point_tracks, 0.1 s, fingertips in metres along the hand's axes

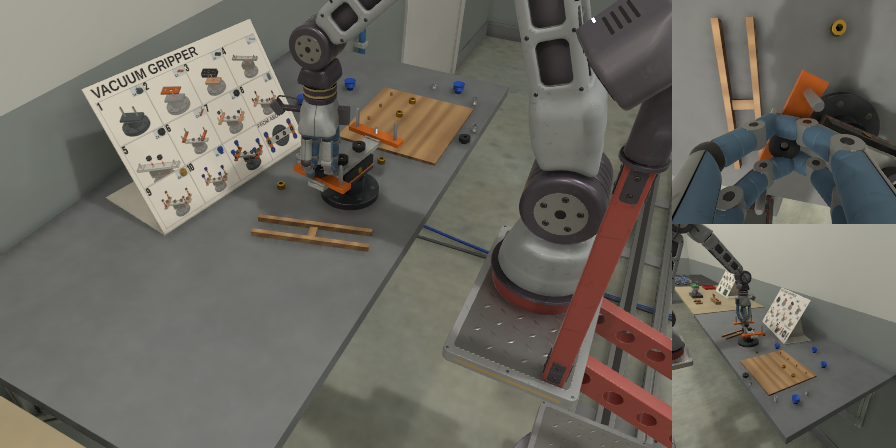R -28 -105 1102, 0 76 65, 20 -64 74, 0, tips 19 -10 147, 18 -1 143, -18 10 148, -18 2 143. Base. Camera 750, 0 -76 -65
0: (319.3, 111.4, 1.024)
1: (319.3, 170.4, 1.094)
2: (321.6, 164.4, 1.109)
3 thumb: (0.019, -0.010, 0.147)
4 index: (0.018, -0.001, 0.143)
5 middle: (-0.018, 0.010, 0.148)
6 ring: (-0.018, 0.002, 0.143)
base: (0.000, 0.000, 0.000)

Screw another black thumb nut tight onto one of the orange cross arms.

0: (319.3, 110.7, 1.023)
1: (320.5, 170.6, 1.091)
2: (320.5, 163.0, 1.110)
3 thumb: (0.019, -0.018, 0.146)
4 index: (0.018, 0.016, 0.145)
5 middle: (-0.018, 0.016, 0.145)
6 ring: (-0.018, -0.016, 0.145)
